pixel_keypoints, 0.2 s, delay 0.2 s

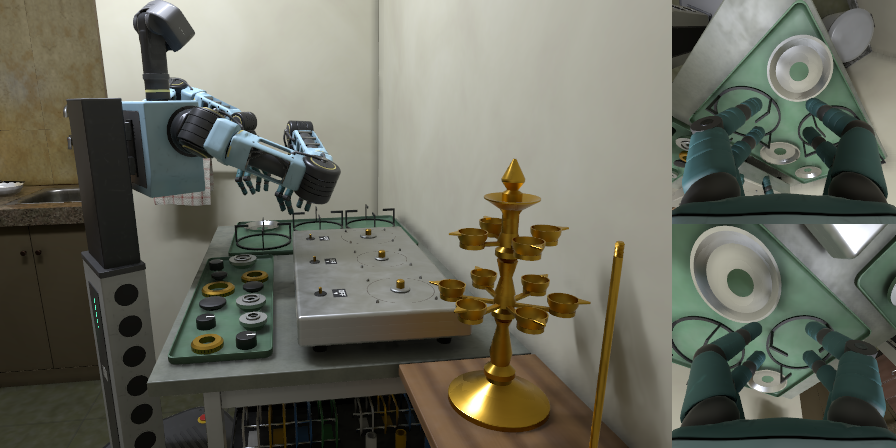R -121 -51 1470, -9 94 33, -72 17 -68, 44, tips 19 -30 131, 19 30 131, -19 30 131, -19 -30 131. L -269 -117 1647, 15 98 16, 55 -22 80, 44, tips 19 30 131, 19 -30 131, -19 -30 131, -19 30 131. Base. Camera 1302, -2 -97 -25

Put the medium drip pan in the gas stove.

R452413589452464590443470578t500500500i500501500m500501500r500499500 L405422517415470527411477516t500500500i500500500m500500500r500500500 B500500500
